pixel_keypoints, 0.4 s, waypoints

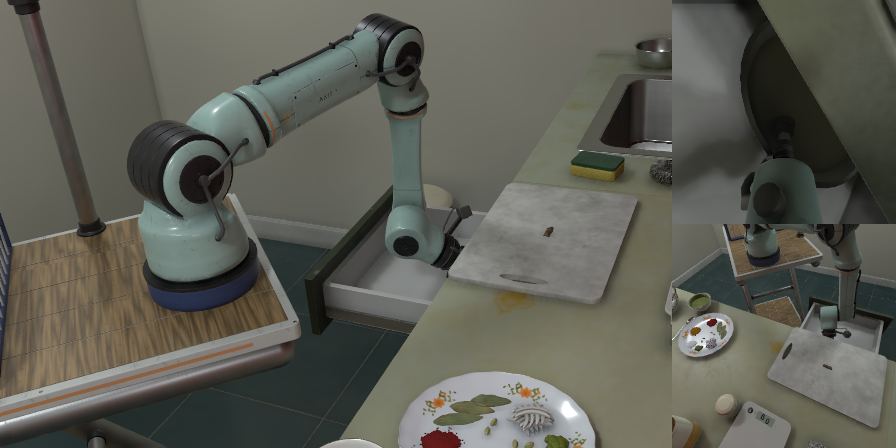R 309 104 1566, 87 44 23, 38 -31 -87, 40. Camera 883, -11 -88 -47

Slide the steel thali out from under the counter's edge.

R590534509632579509649567509
